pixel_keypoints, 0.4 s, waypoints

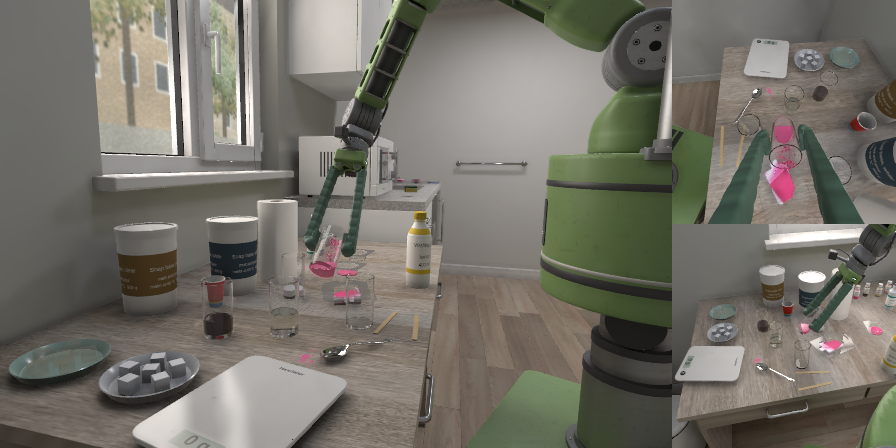R -13 41 874, -23 91 -33, -95 -15 27, 57. Camera 1084, 1 -99 -14

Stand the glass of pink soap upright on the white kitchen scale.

R492411353494509407460496373
